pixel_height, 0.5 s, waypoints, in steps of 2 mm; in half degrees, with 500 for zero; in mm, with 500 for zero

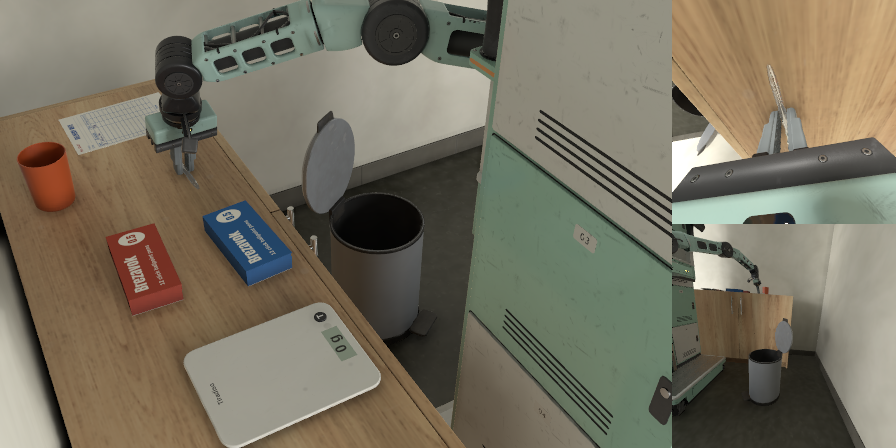R -287 774 1128, -14 97 20, -86 -1 -51, 10. Camera 1589, -1 63 78, 100 2 0

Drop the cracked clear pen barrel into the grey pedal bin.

R183164407500500500497
